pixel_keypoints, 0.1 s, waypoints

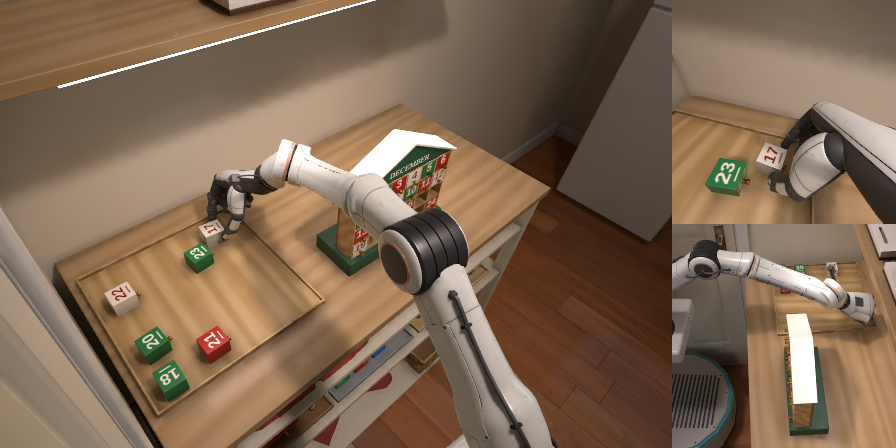R -288 1 1117, -40 80 45, -59 -59 55, 31, tips 21 30 176, 21 103 178, 9 61 105, -14 57 93, -30 55 84. Base. Camera 852, 6 -71 -71

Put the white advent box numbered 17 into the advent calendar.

R398438500387507502380492498t500506500i500492500m500500499r500500500l501500500 B500500500
